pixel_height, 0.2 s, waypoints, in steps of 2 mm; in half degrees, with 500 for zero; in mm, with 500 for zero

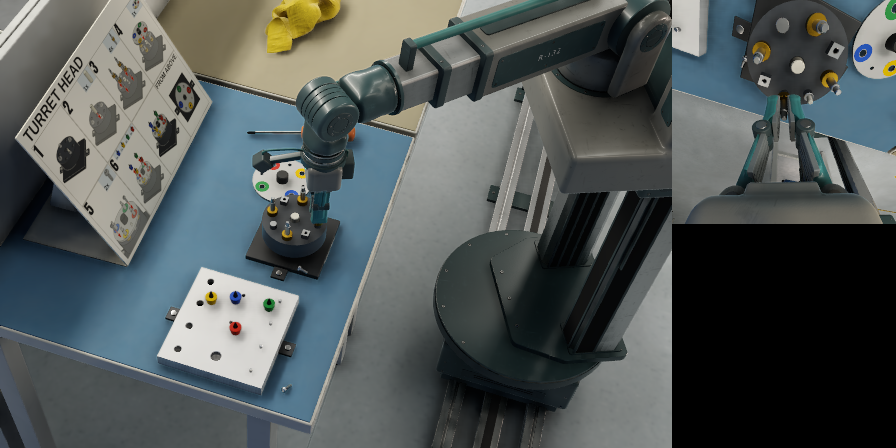R 52 1168 969, 0 100 0, -12 0 99, 8. Camera 2065, 5 78 63, 100 -7 0

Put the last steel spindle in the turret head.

R317213445500500500499
